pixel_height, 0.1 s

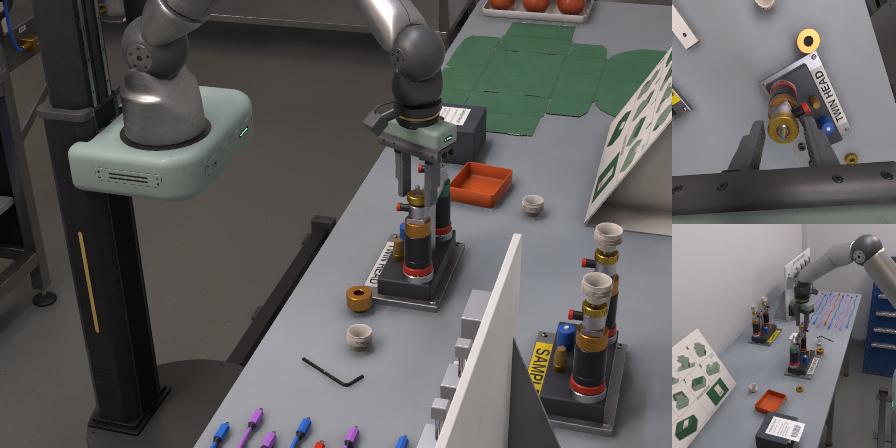R 92 808 1483, 0 100 0, -74 0 67, 40. Base. Camera 999, -2 50 87, 100 4 0

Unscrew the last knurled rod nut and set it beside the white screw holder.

R417192190500533500500 B500500500
